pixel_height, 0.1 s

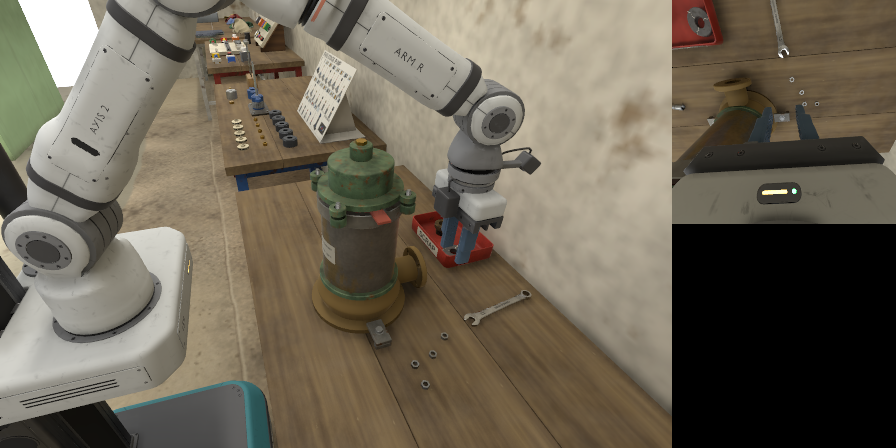R 189 377 460, -1 100 0, 30 1 -95, 33. Base. Camera 582, -1 58 82, 100 2 0

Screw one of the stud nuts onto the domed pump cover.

R454275154500504500498 B500500500
